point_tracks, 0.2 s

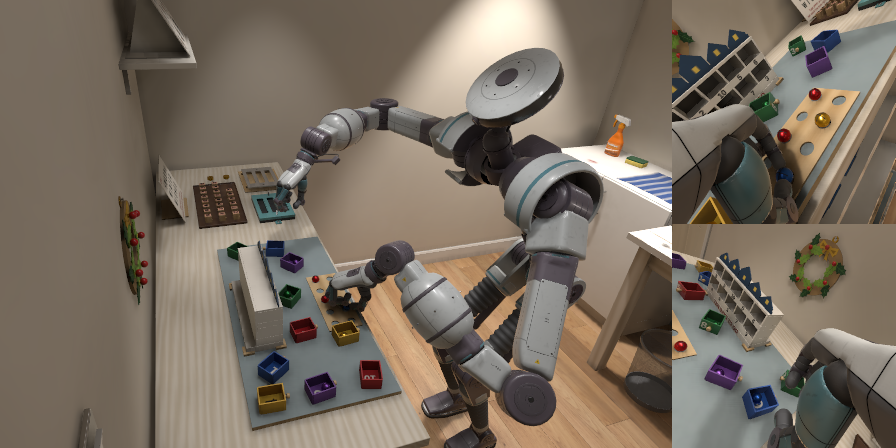R -158 -48 1564, -14 90 41, -65 22 -73, 18, tips 24 32 133, 25 85 135, 9 55 92. L 27 246 1342, -7 86 51, 98 17 -14, 6, tips 24 -38 133, 27 -74 135, 9 -54 86. Base. Camera 909, 5 -86 -51
0: (292.1, 175.4, 1.516)
1: (292.3, 207.8, 1.578)
2: (284.3, 210.0, 1.551)
3: (0.024, 0.032, 0.133)
4: (0.025, 0.085, 0.135)
5: (0.009, 0.055, 0.092)
10: (348.1, 274.6, 1.280)
11: (348.8, 308.4, 1.340)
12: (340.1, 306.7, 1.343)
13: (0.024, -0.038, 0.133)
14: (0.027, -0.074, 0.135)
15: (0.009, -0.054, 0.086)
base: (0.000, 0.000, 0.000)

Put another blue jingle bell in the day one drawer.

0: (292.1, 175.4, 1.516)
1: (292.2, 207.8, 1.578)
2: (284.2, 210.0, 1.551)
4: (0.026, 0.085, 0.135)
5: (0.009, 0.055, 0.093)
10: (348.7, 269.4, 1.258)
11: (348.4, 303.8, 1.318)
12: (341.6, 302.5, 1.321)
13: (0.024, -0.042, 0.132)
14: (0.028, -0.070, 0.134)
15: (0.009, -0.054, 0.083)
